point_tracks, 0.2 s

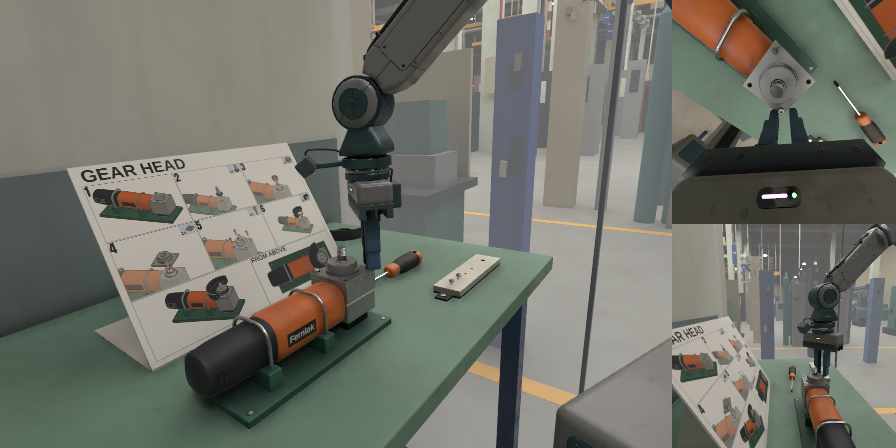R 53 52 610, 7 97 24, -10 -23 97, 15. Base. Camera 313, -6 -97 -25
0: (366.6, 177.9, 0.581)
1: (372.9, 261.5, 0.593)
2: (368.6, 254.1, 0.627)
base: (0.000, 0.000, 0.000)

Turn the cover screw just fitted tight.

0: (360.0, 179.0, 0.576)
1: (365.6, 262.7, 0.591)
2: (362.2, 255.7, 0.621)
base: (0.000, 0.000, 0.001)
